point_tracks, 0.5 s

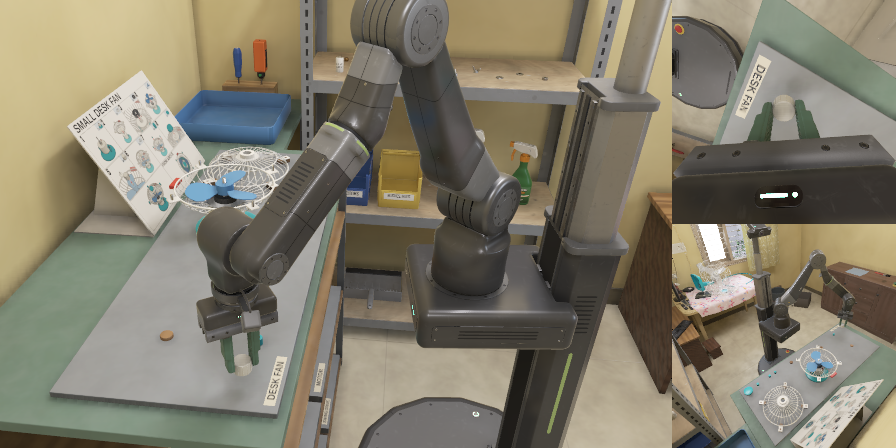R -148 214 934, -2 86 50, -89 22 -40, 28. Base. Camera 1578, 1 -86 -51
0: (235.6, 297.7, 0.873)
1: (255.2, 354.0, 0.943)
2: (226.0, 363.5, 0.924)
base: (0.000, 0.000, 0.000)

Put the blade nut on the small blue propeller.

0: (227.9, 225.3, 0.939)
1: (236.0, 282.9, 1.009)
2: (231.0, 290.1, 0.991)
